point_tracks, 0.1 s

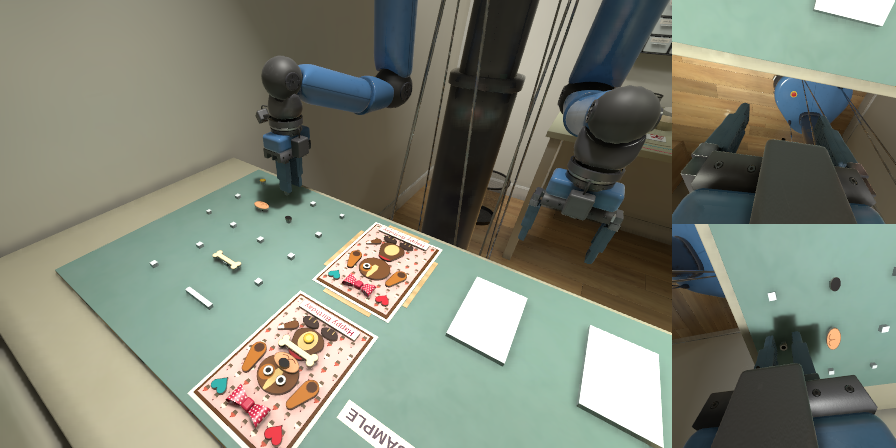R -102 -93 756, 0 81 59, -59 47 -65, 24. L 387 32 586, -1 81 59, -80 -36 47, 94. Base. Camera 423, 1 -81 -59
0: (285.6, 130.6, 0.686)
1: (296.4, 178.4, 0.770)
2: (283.2, 186.0, 0.742)
10: (586.7, 181.0, 0.515)
11: (520.9, 229.3, 0.613)
12: (593.5, 254.2, 0.559)
base: (0.000, 0.000, 0.000)

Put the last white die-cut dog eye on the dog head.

0: (281.2, 131.0, 0.698)
1: (292.1, 177.8, 0.783)
2: (278.9, 185.2, 0.755)
10: (586.8, 181.1, 0.515)
11: (520.9, 229.5, 0.613)
12: (593.6, 254.4, 0.559)
